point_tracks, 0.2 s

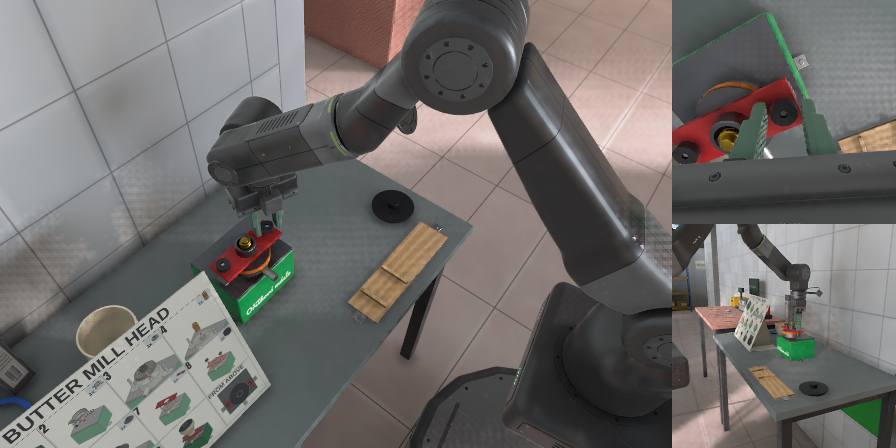R -125 0 920, -3 62 78, 86 -39 34, 30. Base. Camera 868, 3 -62 -78
0: (259.9, 177.2, 0.826)
1: (253.1, 228.7, 0.912)
2: (278.2, 218.0, 0.928)
base: (0.000, 0.000, 0.000)

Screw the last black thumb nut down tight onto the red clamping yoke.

0: (260.7, 176.9, 0.826)
1: (261.1, 225.2, 0.917)
2: (271.1, 221.0, 0.923)
